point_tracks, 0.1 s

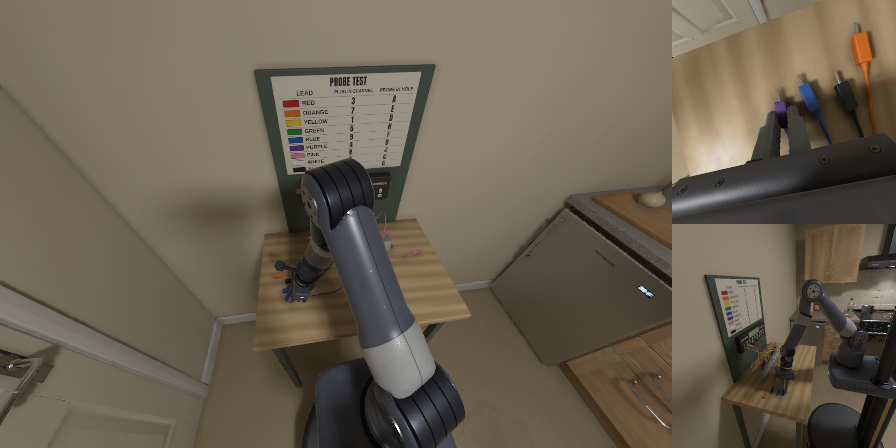R -157 255 783, -44 68 59, -13 -70 70, 12. Base. Head -8 45. Camera 1609, 0 -71 -71
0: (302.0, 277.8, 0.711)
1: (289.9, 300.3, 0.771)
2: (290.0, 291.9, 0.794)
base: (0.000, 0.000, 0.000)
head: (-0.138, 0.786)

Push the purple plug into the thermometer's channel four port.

0: (301.7, 275.1, 0.700)
1: (289.5, 296.3, 0.765)
2: (289.7, 290.9, 0.779)
head: (-0.137, 0.787)
